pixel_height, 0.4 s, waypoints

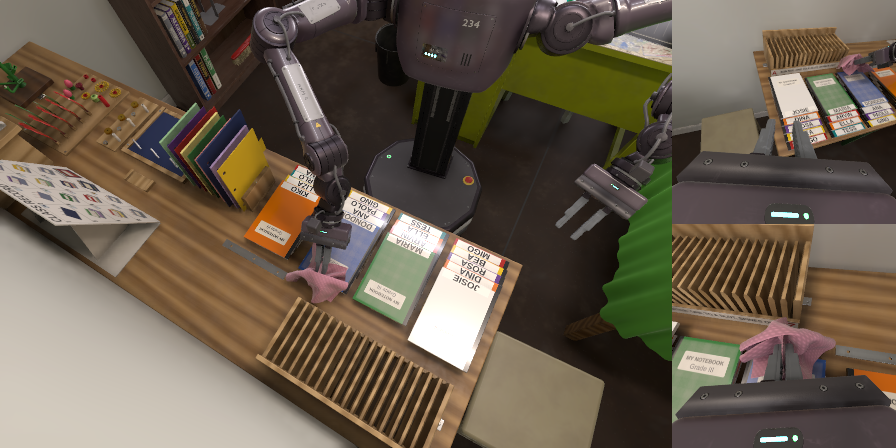R -101 858 295, -18 73 -65, -96 0 27, 4. L 417 715 316, -60 62 -50, -65 -1 76, 24. Base. Camera 950, -7 90 43, 100 8 0

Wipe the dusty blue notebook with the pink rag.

R321267092499500501496 L568227236499500500500 B500500500
